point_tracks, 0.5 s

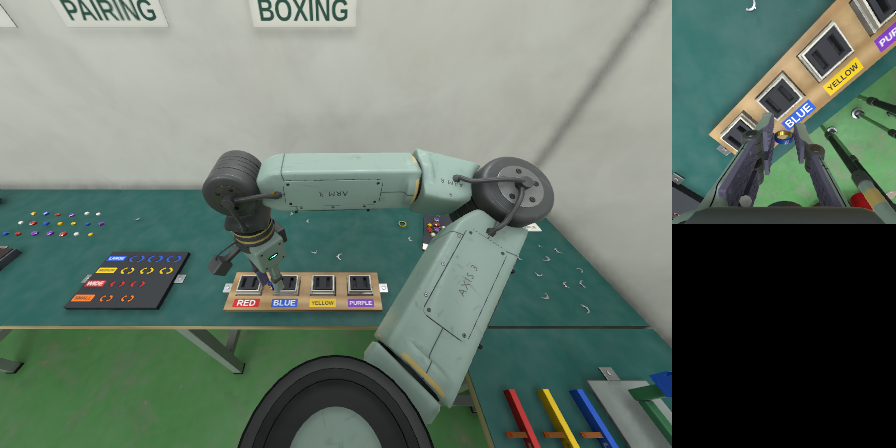R -134 119 479, 0 71 70, 72 49 -50, 23. Base. Head 0 45. Camera 506, 0 -71 -71
0: (258.4, 242.2, 0.394)
1: (266.4, 272.5, 0.490)
2: (278.1, 284.9, 0.468)
base: (0.000, 0.000, 0.000)
head: (-0.002, 0.785)

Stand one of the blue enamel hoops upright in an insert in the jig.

0: (266.2, 233.4, 0.408)
1: (278.6, 262.5, 0.508)
2: (277.8, 278.2, 0.479)
